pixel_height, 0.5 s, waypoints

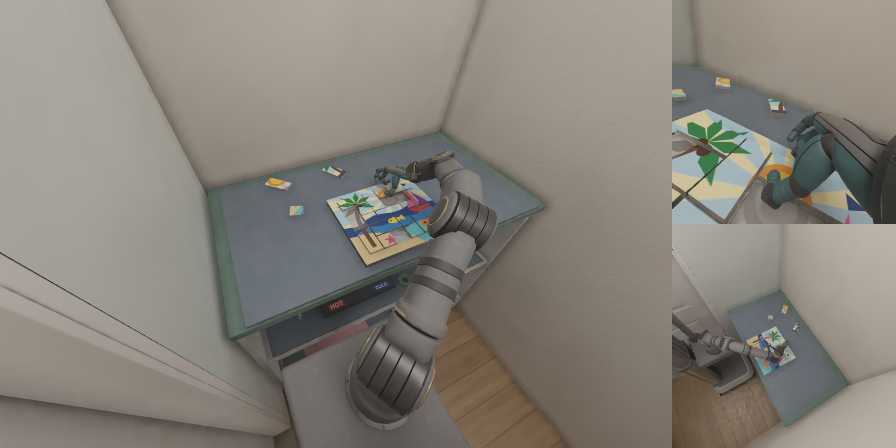R 146 535 642, -52 84 -12, -43 -14 89, 30, tips 13 10 91, 13 69 91, 6 36 62. Base. Camera 584, 0 74 67, 100 0 0

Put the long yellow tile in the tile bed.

R319178059491549497501t500500500i500499500m500500500
